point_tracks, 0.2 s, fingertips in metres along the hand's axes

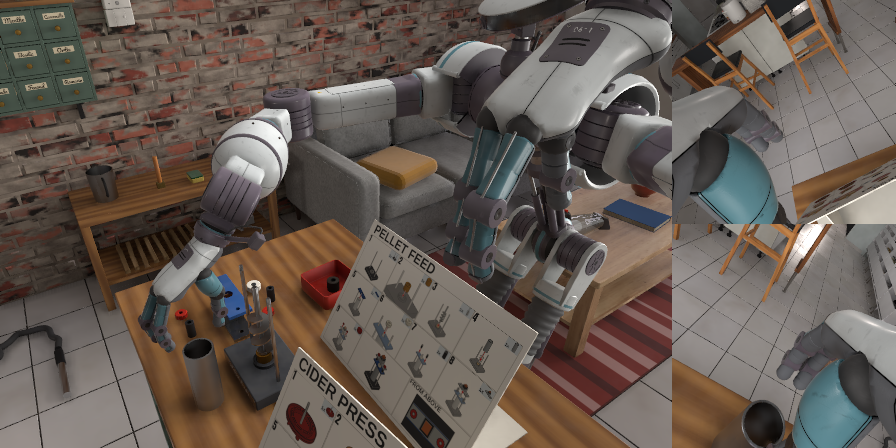R -259 188 888, 3 86 50, -85 29 -44, 74, tips 21 11 153, 34 105 155, 9 105 154. L 156 -4 425, 3 86 51, 76 -35 55, 119, tips 21 14 152, 30 -130 154, 6 -130 154. Base. Camera 793, -3 -86 -51
0: (178.8, 273.2, 0.827)
1: (216.4, 317.5, 0.908)
2: (165.6, 337.4, 0.867)
3 thumb: (0.021, 0.011, 0.153)
4 index: (0.034, 0.105, 0.155)
5 middle: (0.009, 0.105, 0.154)
10: (541.5, 78.5, 0.364)
11: (557.5, 193.4, 0.463)
12: (466.3, 249.0, 0.388)
13 thumb: (0.021, 0.014, 0.152)
14 index: (0.030, -0.130, 0.154)
15 middle: (0.006, -0.130, 0.154)
base: (0.000, 0.000, 0.000)

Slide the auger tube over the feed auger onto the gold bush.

0: (179.7, 277.0, 0.831)
1: (217.0, 320.8, 0.912)
2: (166.6, 340.8, 0.871)
3 thumb: (0.022, 0.011, 0.153)
4 index: (0.034, 0.106, 0.154)
5 middle: (0.009, 0.106, 0.154)
10: (541.5, 78.4, 0.365)
11: (557.6, 193.4, 0.463)
12: (466.3, 248.9, 0.388)
